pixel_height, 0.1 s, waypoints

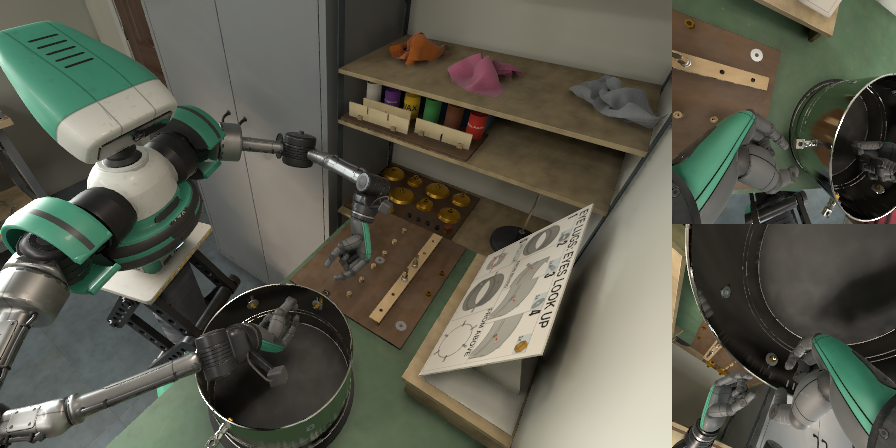R -80 657 448, 50 2 87, 0 100 -2, 16, tips 17 25 106, 17 69 108, 7 43 74, -10 40 66, -21 39 60. L -4 675 570, -79 40 -47, -54 -81 23, 14, tips 15 -26 125, 16 -68 125, 6 -43 74, -10 -40 66, -21 -39 59. Base. Camera 833, 0 68 73, 100 0 0

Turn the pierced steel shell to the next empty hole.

R285307201462484475501t500500501i500500500m500500500r500500499l501500499 L333262183495538461501t501500500i500500500m500500500r500500500l500499499 B500500500
